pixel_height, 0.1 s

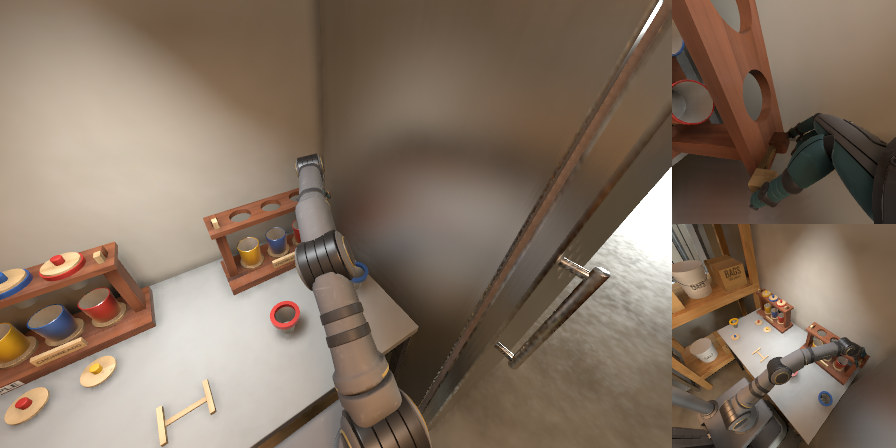R -52 456 766, 44 82 37, -55 -8 83, 57, tips 13 -8 104, 13 86 105, 5 37 63. Base. Camera 710, 0 62 78, 100 0 0

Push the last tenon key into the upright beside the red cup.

R320188254500500500478t500510501i500492501m500500500 B500500500
